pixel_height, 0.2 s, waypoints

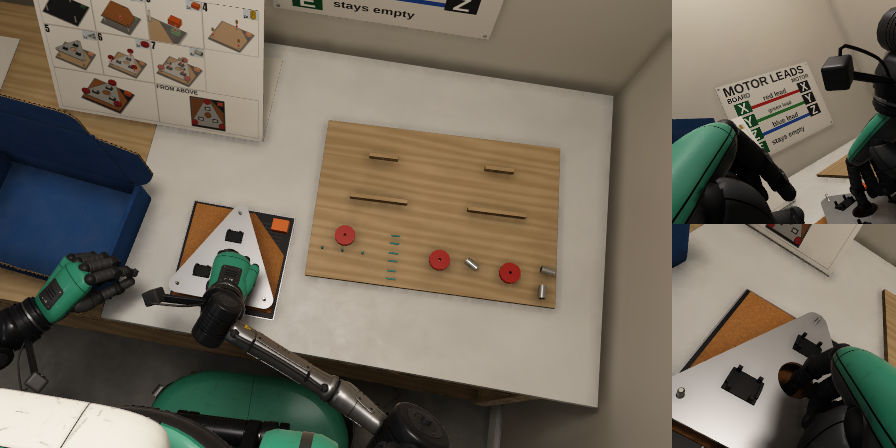R -206 1115 245, -17 98 -4, 19 7 98, 46, tips 15 4 124, 15 88 125, 6 43 69, -10 41 59, -22 40 54. L -344 1013 233, 68 64 36, -41 73 -55, 0, tips 15 -36 125, 16 -57 125, 6 -44 74, -10 -40 66, -22 -39 60. Base. Camera 1146, 0 95 31, 100 0 0

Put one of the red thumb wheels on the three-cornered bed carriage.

R222282037500500500499t500500500i500500500m500500504r500498505l501499503 L128277133499499501500t500500500i500500500m500500500r500500500l500500500 B500500500
